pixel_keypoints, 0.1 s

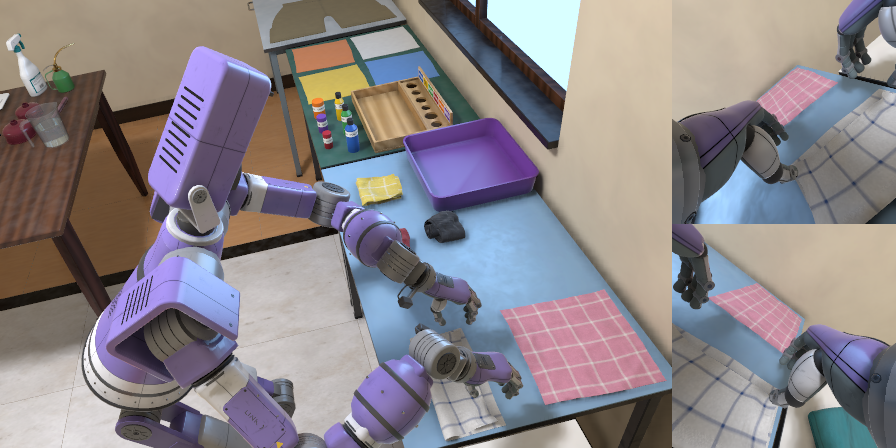R 308 330 1136, 20 72 66, 96 -29 3, 44, tips 15 18 125, 21 76 125, 4 76 126, -13 76 122. L 270 215 1273, 20 73 65, -98 15 12, 43, tips 14 -18 124, 21 -76 125, 4 -76 125, -12 -76 122. Base. Camera 1876, -13 -74 -66

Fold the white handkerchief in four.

R650692500637748500665736500t500500500i500500500m500499500r500499500 L614588500603643500633638500t500500500i500500500m500500500r500500500 B500500500
